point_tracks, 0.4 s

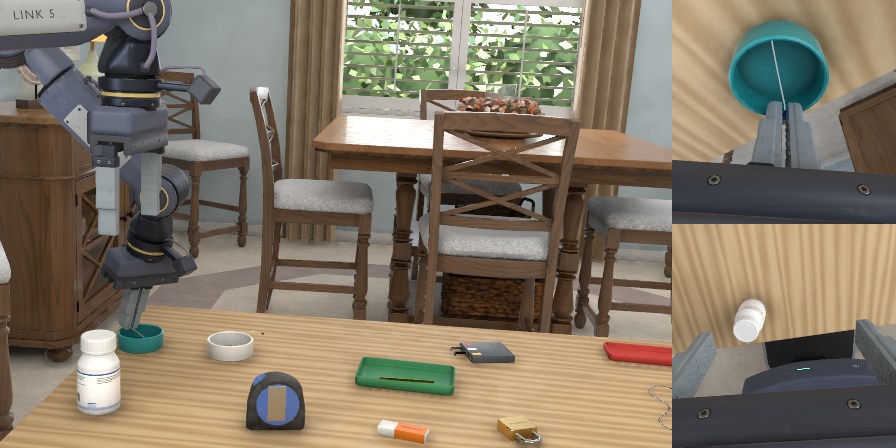R -231 -12 933, -5 98 20, -14 19 -97, 110. L -323 149 1296, -30 89 35, -69 5 -72, 3. Camera 460, 5 -98 -20
0: (130.1, 105.5, 0.909)
1: (150.7, 203.1, 0.996)
2: (106.0, 223.7, 0.870)
10: (145.6, 251.3, 1.254)
11: (122.2, 319.5, 1.287)
12: (135.1, 317.6, 1.304)

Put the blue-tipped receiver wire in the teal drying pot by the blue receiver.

0: (129.8, 105.4, 0.909)
1: (150.5, 203.0, 0.997)
2: (105.9, 223.7, 0.870)
10: (134.3, 247.6, 1.265)
11: (124.1, 322.9, 1.285)
12: (137.7, 319.8, 1.303)
